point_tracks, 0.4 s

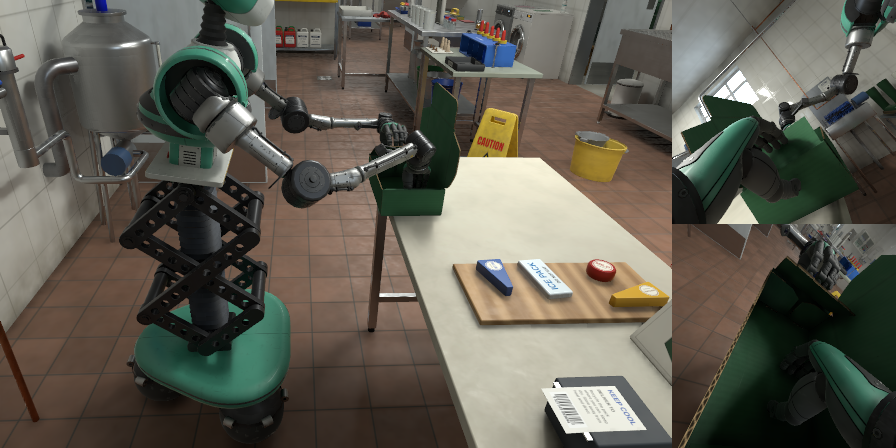R 209 -79 1393, -3 87 49, 15 -48 86, 50, tips 15 14 124, 21 79 125, 4 80 125, -13 80 122, -28 81 109. L 172 -229 1517, 4 90 -44, -7 44 89, 56, tips 15 -11 124, 21 -82 126, 4 -82 125, -12 -83 122, -27 -85 109. Base. Camera 1402, 3 -87 -49
0: (411.1, 157.3, 1.334)
1: (406.5, 201.2, 1.362)
2: (407.0, 190.8, 1.423)
3: (0.015, 0.014, 0.124)
4: (0.021, 0.079, 0.125)
5: (0.004, 0.080, 0.125)
6: (-0.013, 0.080, 0.122)
7: (-0.028, 0.081, 0.109)
10: (385.9, 120.7, 1.569)
11: (387.2, 157.7, 1.551)
12: (391.2, 143.9, 1.483)
13: (0.015, -0.011, 0.124)
14: (0.021, -0.082, 0.126)
15: (0.004, -0.082, 0.125)
16: (-0.012, -0.083, 0.122)
17: (-0.027, -0.085, 0.109)
base: (0.000, 0.000, 0.000)

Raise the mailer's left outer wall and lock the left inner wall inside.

0: (410.5, 163.8, 1.344)
1: (405.6, 207.4, 1.368)
2: (406.0, 198.0, 1.428)
3: (0.014, 0.017, 0.124)
4: (0.020, 0.080, 0.126)
5: (0.004, 0.079, 0.126)
6: (-0.013, 0.080, 0.121)
7: (-0.028, 0.082, 0.109)
10: (388.8, 120.6, 1.536)
11: (388.6, 159.7, 1.537)
12: (393.1, 149.4, 1.465)
15: (0.004, -0.083, 0.126)
